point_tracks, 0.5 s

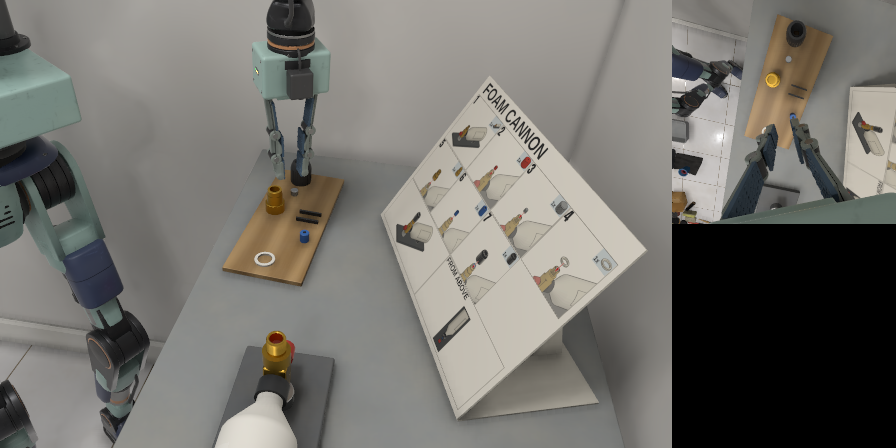R -69 -94 875, -5 79 61, 94 -18 30, 24. Camera 620, 4 -79 -61
0: (290.0, 88.5, 0.802)
1: (275.9, 163.6, 0.869)
2: (303.5, 159.4, 0.882)

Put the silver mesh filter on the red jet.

0: (293.3, 86.8, 0.911)
1: (280.4, 152.9, 0.980)
2: (305.5, 150.5, 0.990)
